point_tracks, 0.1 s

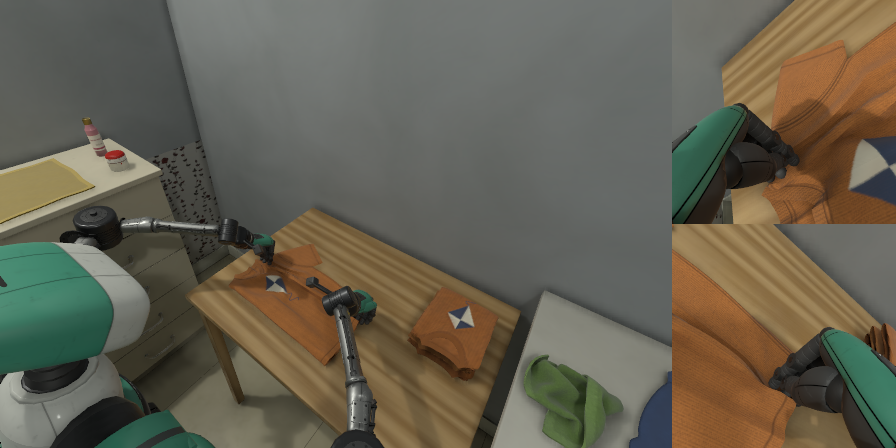R 53 273 933, -3 77 63, 61 -48 63, 0, tips 15 59 120, 23 50 126, 4 48 126, -12 47 122, -28 49 109. L -238 130 1099, -1 78 62, -61 49 -62, 0, tips 13 -57 121, 22 -50 126, 3 -45 124, -12 -47 122, -28 -49 110. Base. Camera 812, 3 -78 -63
0: (356.2, 289.6, 0.857)
1: (351.1, 318.1, 0.927)
2: (355.1, 313.6, 0.940)
3: (0.015, 0.059, 0.120)
4: (0.023, 0.050, 0.126)
5: (0.004, 0.048, 0.126)
6: (-0.012, 0.047, 0.122)
7: (-0.028, 0.049, 0.109)
10: (261.6, 234.3, 1.024)
11: (264.0, 262.3, 1.092)
12: (268.3, 259.1, 1.105)
13: (0.013, -0.057, 0.121)
14: (0.022, -0.050, 0.126)
15: (0.003, -0.045, 0.124)
16: (-0.012, -0.047, 0.122)
17: (-0.028, -0.049, 0.110)
base: (0.000, 0.000, 0.000)

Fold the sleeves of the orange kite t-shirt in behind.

0: (356.6, 289.4, 0.860)
1: (351.5, 317.8, 0.930)
2: (355.4, 313.3, 0.942)
3: (0.016, 0.053, 0.120)
4: (0.020, 0.045, 0.123)
5: (0.004, 0.049, 0.123)
6: (-0.012, 0.051, 0.121)
7: (-0.027, 0.052, 0.109)
10: (262.0, 234.0, 1.026)
11: (264.4, 262.0, 1.094)
12: (268.7, 258.8, 1.107)
13: (0.016, -0.054, 0.120)
14: (0.021, -0.046, 0.123)
15: (0.004, -0.047, 0.124)
16: (-0.013, -0.052, 0.122)
17: (-0.028, -0.053, 0.110)
